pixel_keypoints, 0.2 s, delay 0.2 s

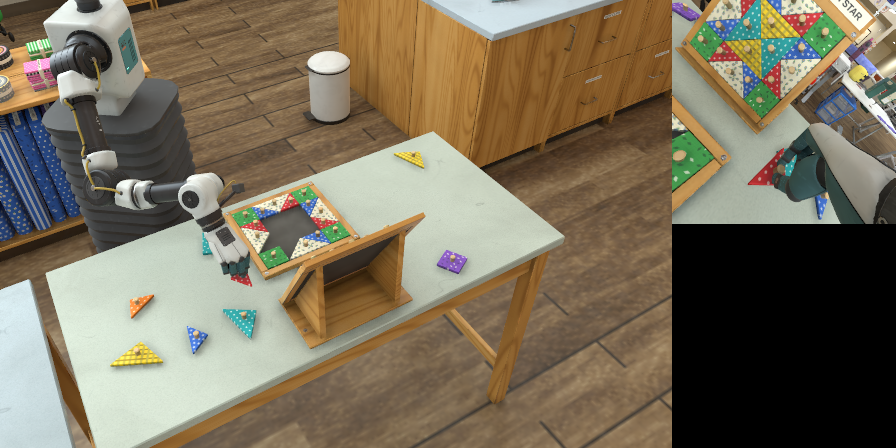R -239 118 1496, 3 73 68, 68 48 -55, 3, tips 15 33 124, 16 56 126, 7 44 66, -10 41 60, -22 41 54. Base. Camera 1182, -2 -74 -68

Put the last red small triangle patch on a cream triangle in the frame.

R425481544429530541432536543t501508498i501491497m500500500r500499501l500500500 B500500500
